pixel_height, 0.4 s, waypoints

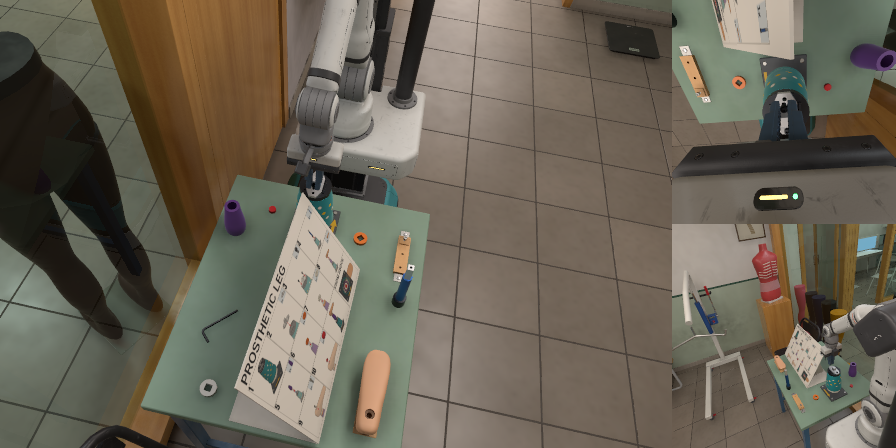R 7 881 711, 0 100 0, -98 0 20, 9. Base. Camera 1105, 5 82 56, 100 -6 0

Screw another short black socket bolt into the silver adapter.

R313186210500500500491 B500500500
